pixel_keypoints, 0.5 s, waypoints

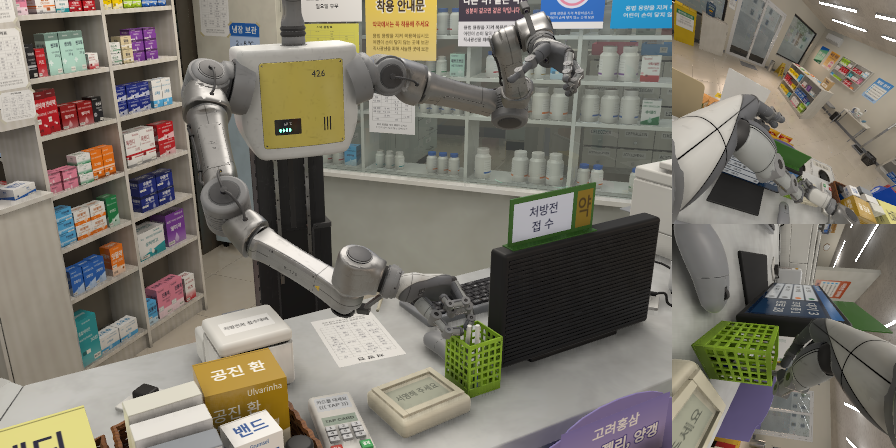R 237 195 1231, 57 69 -45, 81 -38 44, 0, tips 18 41 122, 19 62 124, 7 48 70, -11 45 62. L 426 -306 1406, -58 66 -48, -76 -23 61, 104, tips 9 10 133, 25 -112 135, 7 -113 135, -11 -113 131. Camera 732, -4 -94 -34

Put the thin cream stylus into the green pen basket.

R587586500622662499632652501t499495500i499504500m499499510r500498509 L725236500674277500729286500
